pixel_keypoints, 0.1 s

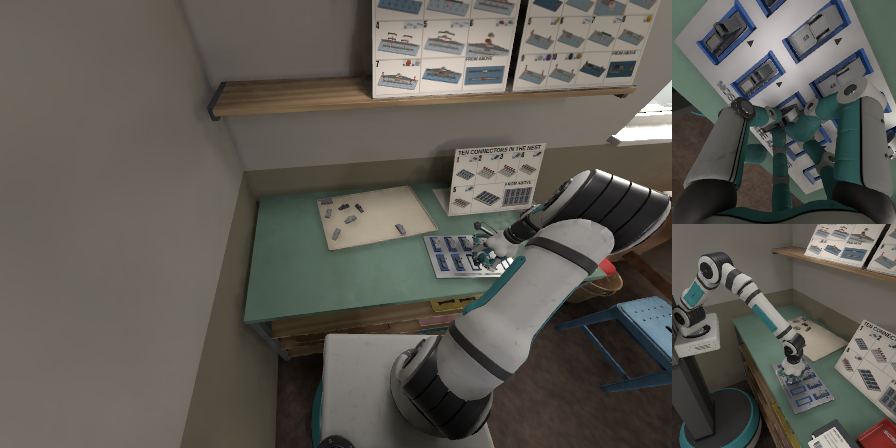R 550 130 862, -21 58 79, 98 12 18, 11, tips 0 -18 143, 25 -8 108, 4 9 144, -12 5 145, -25 -9 108. Base. Camera 794, 0 -64 -77

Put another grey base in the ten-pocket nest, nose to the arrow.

R664524501638548502642548500t500509495i500500500m499494497r505491494l500500501 B500500500
